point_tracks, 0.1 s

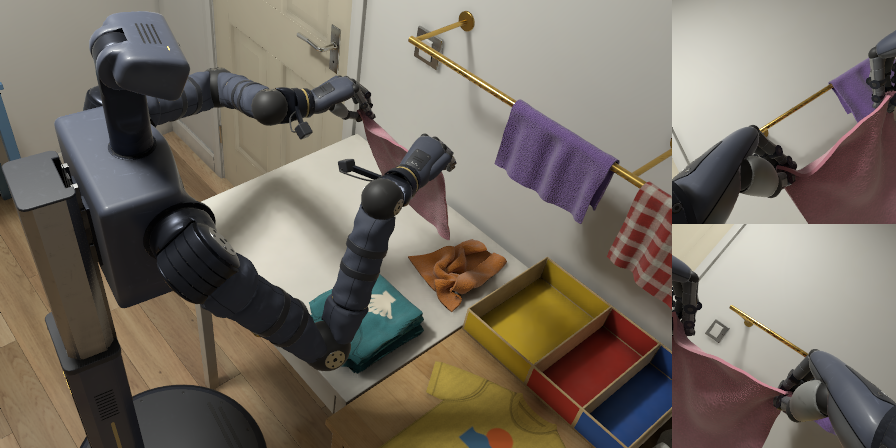R 190 -127 1412, 37 7 93, 48 -87 -12, 0, tips 15 39 125, 18 52 126, 3 48 126, -13 47 121, -28 49 109. L 66 -236 1518, 65 34 68, -64 73 25, 0, tips 16 -39 125, 25 -50 126, 4 -48 125, -12 -47 122, -28 -49 109. Base. Camera 2095, 6 -72 -69
0: (414.8, 148.9, 1.301)
1: (428.2, 163.6, 1.413)
2: (433.2, 154.8, 1.411)
3: (0.015, 0.039, 0.125)
4: (0.018, 0.052, 0.126)
5: (0.003, 0.048, 0.126)
6: (-0.013, 0.047, 0.121)
7: (-0.028, 0.049, 0.109)
10: (329.2, 86.4, 1.436)
11: (363.0, 116.2, 1.521)
12: (369.1, 109.0, 1.516)
13: (0.016, -0.039, 0.125)
14: (0.025, -0.050, 0.126)
15: (0.004, -0.048, 0.125)
16: (-0.012, -0.047, 0.122)
17: (-0.028, -0.049, 0.109)
base: (0.000, 0.000, 0.000)

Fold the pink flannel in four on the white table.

0: (414.8, 148.8, 1.301)
1: (428.1, 163.6, 1.413)
2: (433.2, 154.6, 1.411)
3: (0.018, 0.064, 0.114)
4: (0.019, 0.036, 0.120)
5: (0.005, 0.041, 0.122)
10: (329.1, 86.3, 1.437)
11: (363.0, 116.1, 1.521)
12: (369.0, 108.9, 1.516)
13: (0.018, -0.064, 0.114)
14: (0.019, -0.036, 0.120)
15: (0.005, -0.044, 0.122)
base: (-0.004, 0.000, -0.001)
